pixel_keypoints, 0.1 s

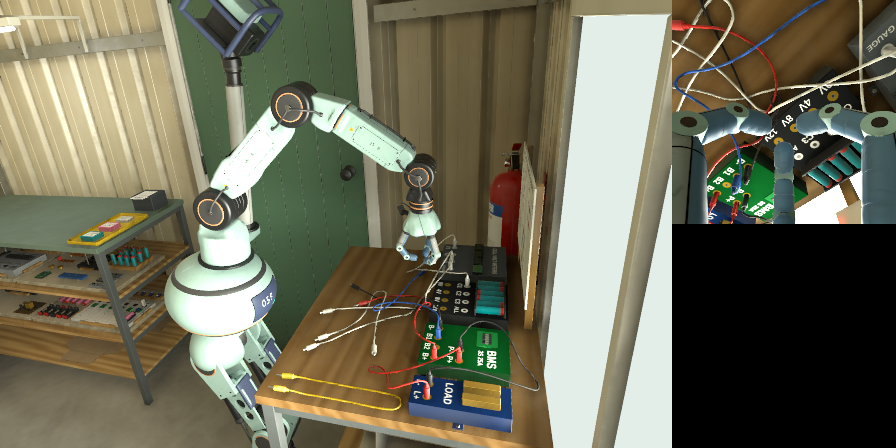R 231 95 1203, 10 89 45, 99 -7 -9, 24, tips 0 -20 132, 17 10 133, -17 10 133. Base. Camera 711, -9 -92 -39

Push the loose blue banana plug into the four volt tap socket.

R582486528573547520591542531t500500500i500500500m500500500 B500500500
